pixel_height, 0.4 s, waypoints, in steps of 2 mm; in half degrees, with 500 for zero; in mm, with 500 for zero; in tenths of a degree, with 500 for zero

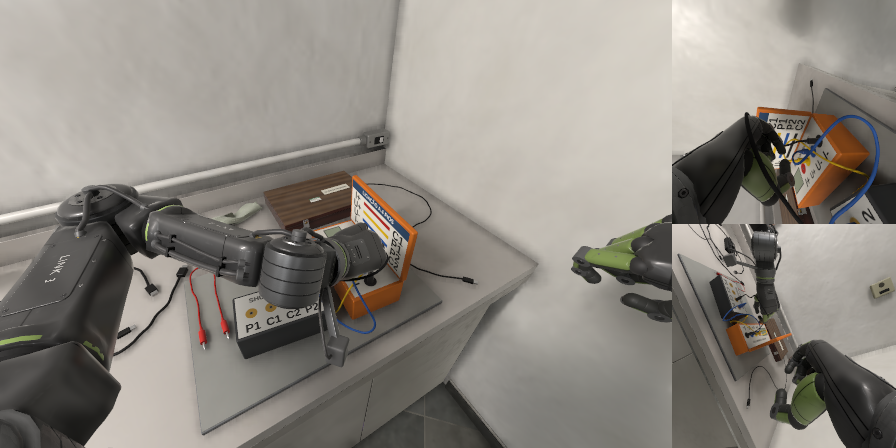R 306 249 192, 4 87 49, -79 -27 55, 14, tips 17 27 106, 17 68 108, 6 44 74, -10 40 66, -21 39 60. L 33 366 341, -11 77 63, -93 13 -33, 1, tips 18 -35 106, 19 -58 107, 7 -43 72, -10 -41 64, -22 -40 59. Base. Camera 1440, 0 63 78, 100 0 0

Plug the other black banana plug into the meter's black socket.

R602287595500500500501t500500500i500500500m500500499r500500499l500500500 L334260537456479494501t500500500i500500500m500500500r500500500l500500500 B500500500
